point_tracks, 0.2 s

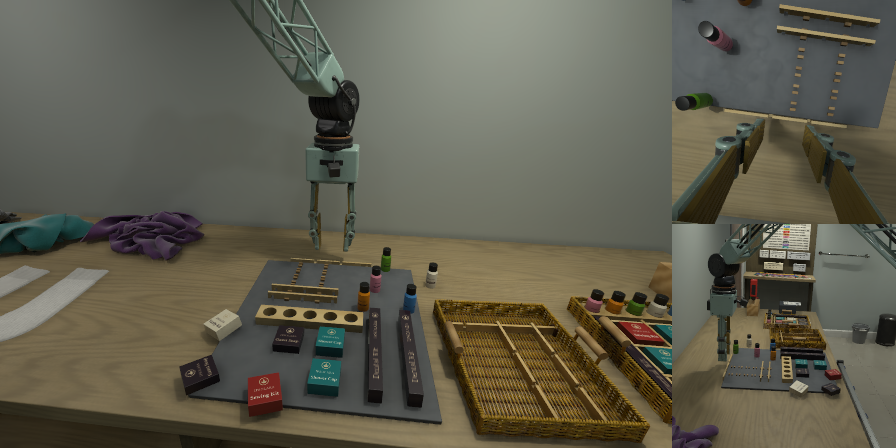R -10 41 864, -2 92 39, -99 -6 9, 60. Base. Camera 442, 2 -92 -39
0: (331.8, 194.4, 0.818)
1: (346.6, 239.7, 0.861)
2: (315.9, 237.8, 0.868)
base: (0.000, 0.000, 0.000)

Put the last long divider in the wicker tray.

0: (331.8, 194.5, 0.818)
1: (346.7, 239.4, 0.862)
2: (315.8, 238.1, 0.866)
